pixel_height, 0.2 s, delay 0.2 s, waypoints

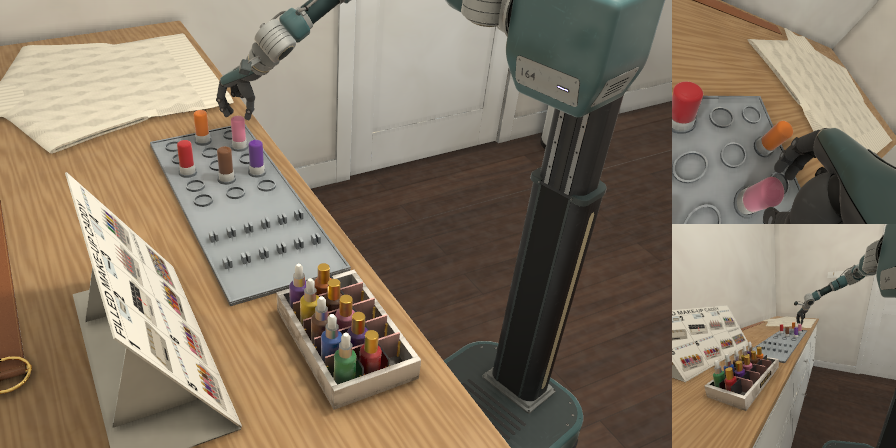R -224 808 1526, 1 100 0, -90 1 43, 37, tips 15 21 124, 24 73 125, 6 73 125, -10 40 66, -21 39 60. Base. Camera 913, 1 60 80, 100 -2 0

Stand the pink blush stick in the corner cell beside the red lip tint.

R237118087500500499488t500507500i500493500m500493500r500500500l500500500 B499499500
